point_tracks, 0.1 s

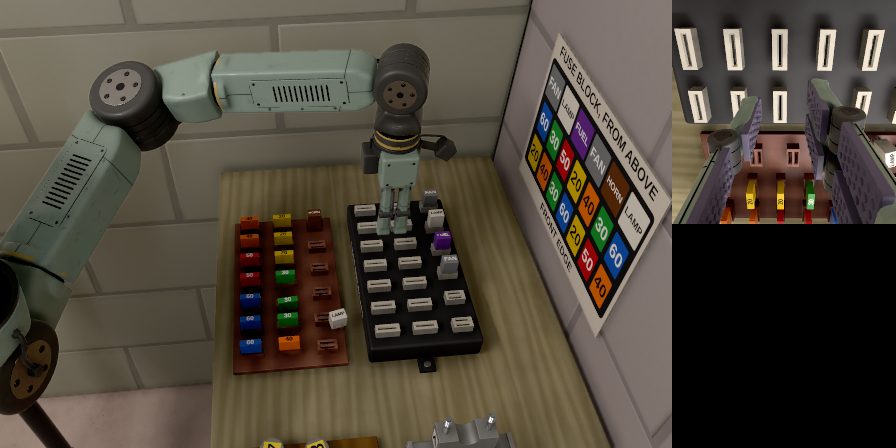R 84 -15 978, 0 69 73, 10 72 -68, 32. Base. Camera 823, 1 -69 -73
0: (394.3, 153.9, 0.890)
1: (386.2, 201.4, 0.995)
2: (391.5, 225.1, 0.960)
base: (0.000, 0.000, 0.000)

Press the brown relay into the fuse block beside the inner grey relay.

0: (359.7, 143.7, 0.916)
1: (354.8, 190.9, 1.021)
2: (359.0, 214.3, 0.984)
